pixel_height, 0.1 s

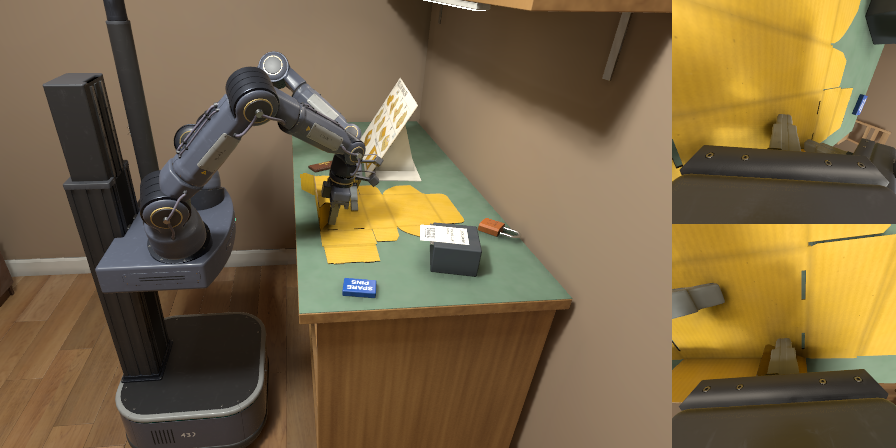R -1 606 1084, -17 98 7, 11 9 -99, 0. L 65 610 1168, 8 76 -65, 7 -65 -76, 0. Base. Camera 626, 1 50 87, 100 -2 0

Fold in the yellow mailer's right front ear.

R325217020492499501500 L352209008501501501500 B500500500
